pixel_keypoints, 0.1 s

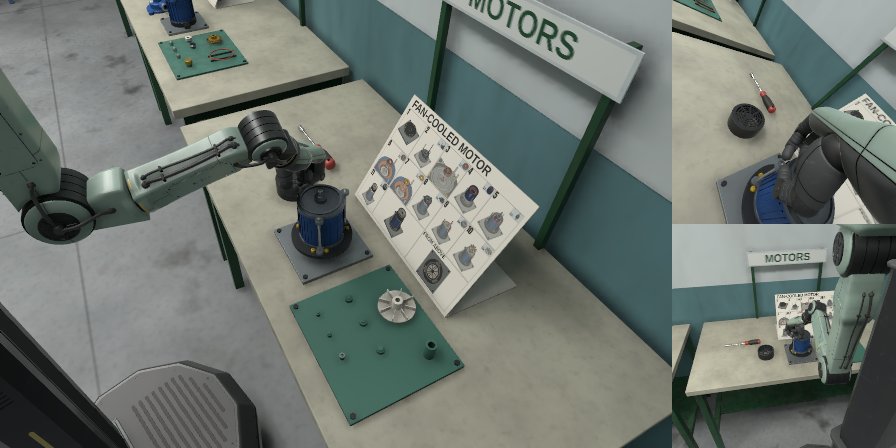R -82 -76 1034, 1 69 72, 46 -64 61, 0, tips 21 42 129, 25 70 131, 8 52 84, -13 49 75. Base. Camera 835, 0 -69 -72

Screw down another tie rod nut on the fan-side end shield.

R460383501461454498464442504t501500500i500500500m499500504r500500503 B500500500
